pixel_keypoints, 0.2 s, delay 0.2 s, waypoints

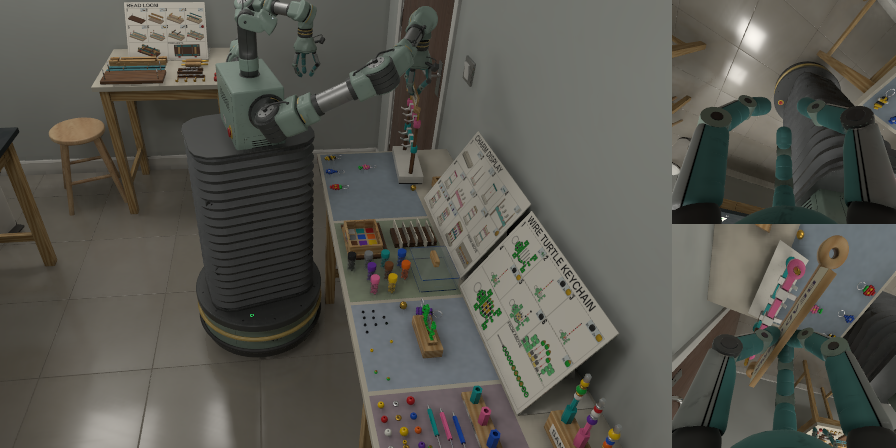R 270 -461 1836, -4 79 61, -100 -2 -4, 3, tips 0 -13 147, 6 5 145, -5 5 146. L -127 -628 2190, -3 80 60, 95 22 -24, 32, tips 0 24 146, 21 -12 147, -21 -12 147. Base. Camera 1867, 3 -79 -61

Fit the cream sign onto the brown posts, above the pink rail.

R581251501579302501575302501t500515492i488491491m514490490 L468229499475274499462271500t500500500i500500500m500500500 B500500500
